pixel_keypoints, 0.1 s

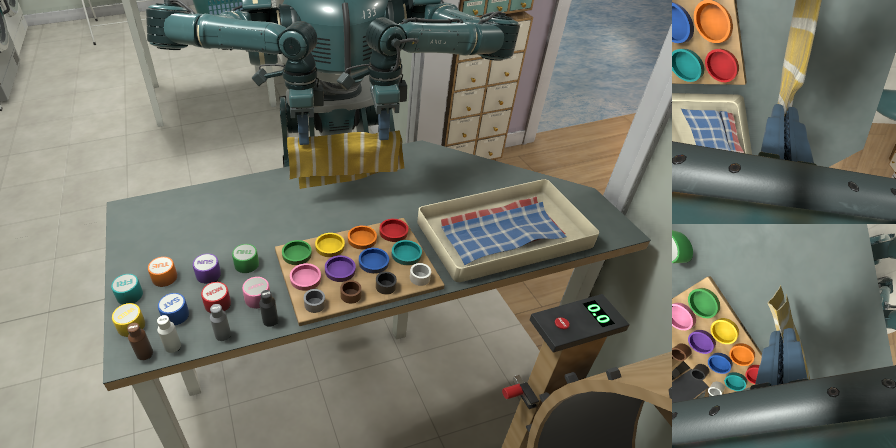R -69 -186 1159, 2 80 61, -7 -60 79, 2. L 103 -198 1167, 3 78 62, -6 -62 78, 3. Base. Camera 822, -2 -74 -67

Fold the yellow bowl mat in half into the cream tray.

R469290502472371504472366500 L552284501550360498552366502
